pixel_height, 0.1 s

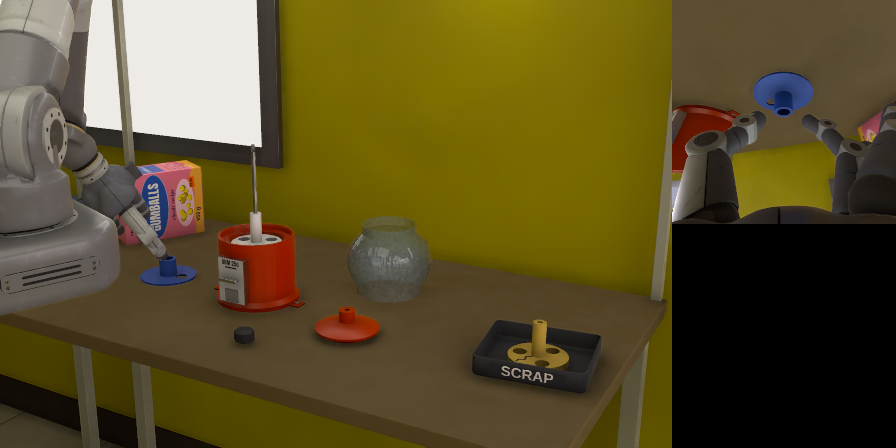R -352 520 1610, 47 84 28, -46 -4 89, 49, tips 0 -37 175, 30 124 157, 0 35 178, -30 119 162. Camera 591, 0 29 96, 100 1 0

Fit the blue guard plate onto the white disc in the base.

R154245063500500500501t500499500i500500500m500500500r500506494
